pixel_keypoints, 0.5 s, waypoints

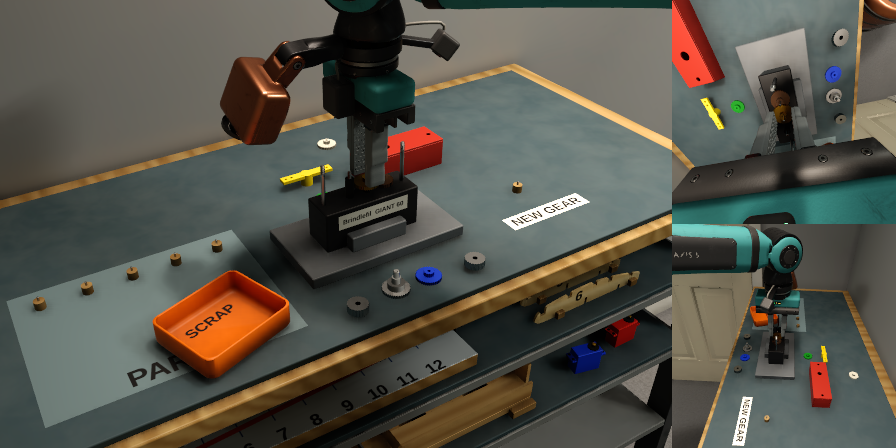R 34 -61 828, 2 83 56, 49 48 -73, 22. Camera 520, -2 -83 -56

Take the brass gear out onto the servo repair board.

R531267502525413493535424512
